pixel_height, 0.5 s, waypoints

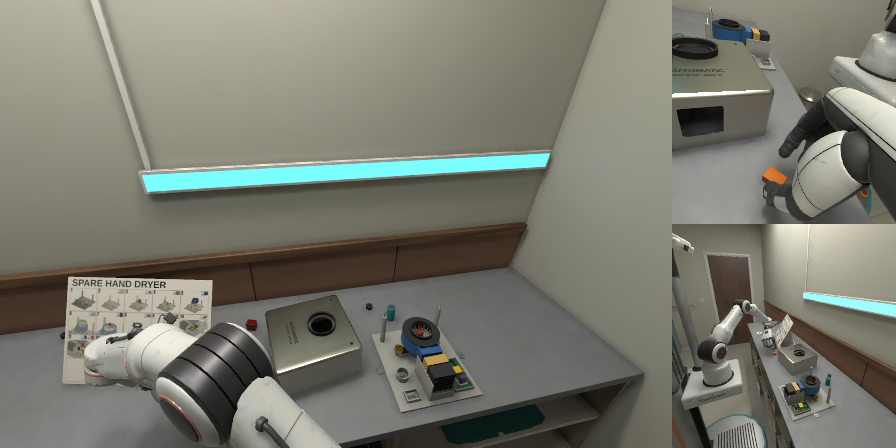R -262 718 434, 24 91 32, 93 -13 -34, 22, tips 21 36 176, 21 97 178, 9 61 106, -14 57 93, -30 55 84. Base. Camera 776, 0 47 88, 100 0 0

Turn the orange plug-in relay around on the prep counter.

R232391058517534504501t500500500i500500500m500500500r500500500l500500500 B500500500
